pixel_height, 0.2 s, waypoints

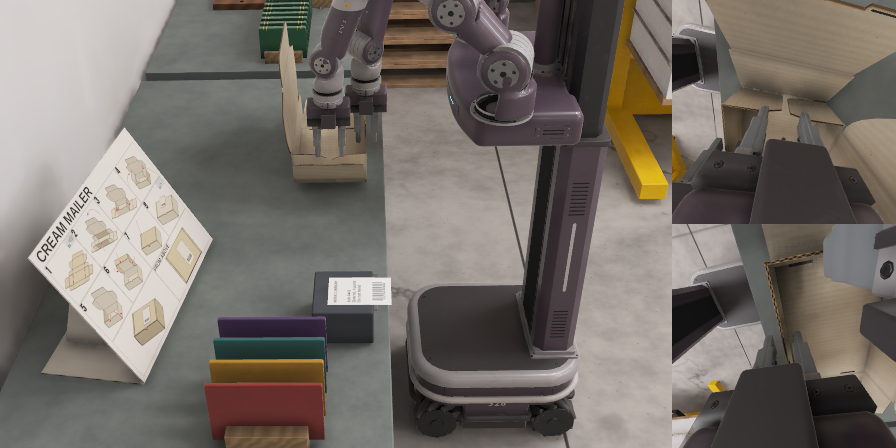R 40 1035 1793, 0 100 0, -100 0 2, 26. L -44 1020 1707, 0 100 0, -100 0 1, 43. Base. Camera 1103, -2 58 81, 100 3 0

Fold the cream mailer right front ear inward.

R365120100501500500511 L328151078500500499501 B500500500
